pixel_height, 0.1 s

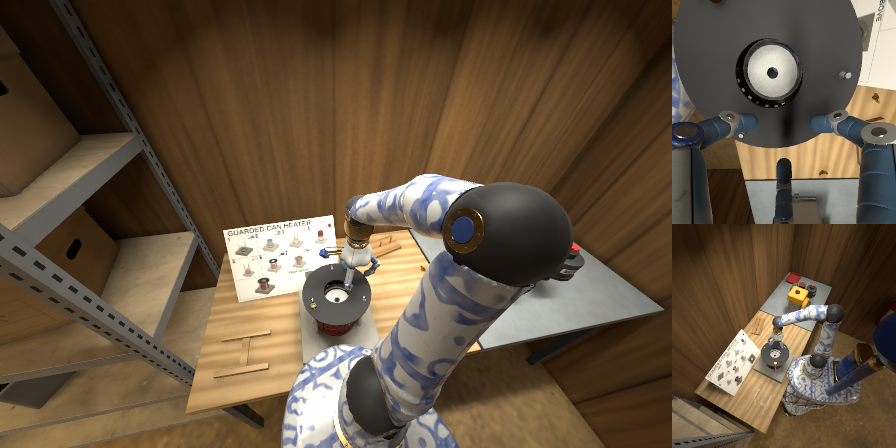R 56 575 408, -1 100 -1, 37 1 93, 60, tips 0 -39 140, 32 19 139, -33 19 139. Base. Camera 842, 0 67 75, 100 0 0

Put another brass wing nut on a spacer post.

R367267266500511498500t500500499i500500500m500500500 B500500500
